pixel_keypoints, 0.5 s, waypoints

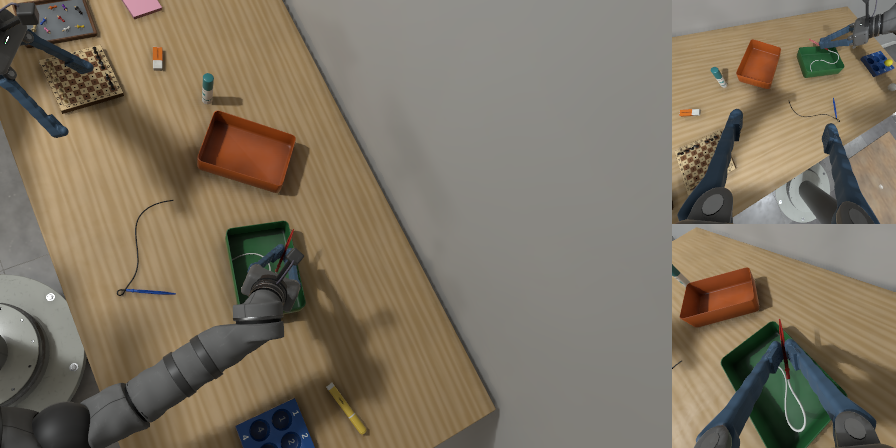R -110 64 1142, 8 -40 91, 91 40 9, 5. L -465 -221 957, 44 42 79, -12 90 -42, 124. Camera 1186, 24 -33 -91

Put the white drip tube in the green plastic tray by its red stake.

R428604547434560543441565543 L174243500223362500249264500
